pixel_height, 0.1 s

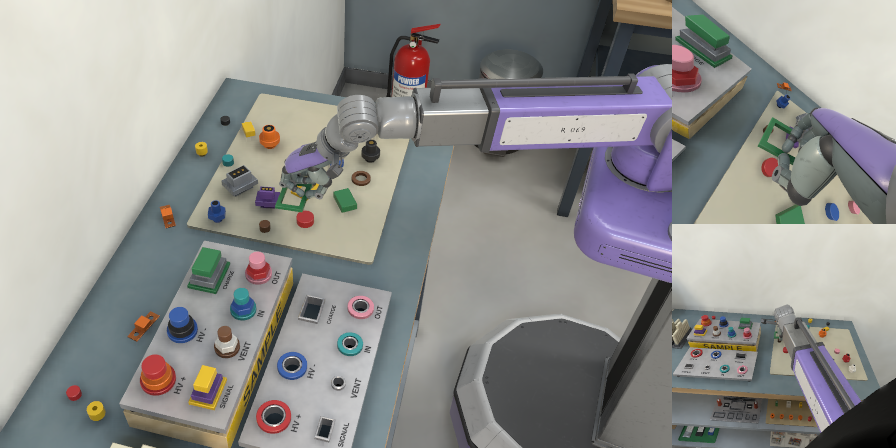R -51 976 1003, 7 100 -2, -94 8 34, 0, tips 17 38 104, 20 55 103, 7 33 77, -8 29 70, -17 31 62. Base. Camera 1086, 1 72 69, 100 -1 0

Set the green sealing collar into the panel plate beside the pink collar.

R309217108500498500501t501503498i500498499m500500500r500500499l501500501 B500500500
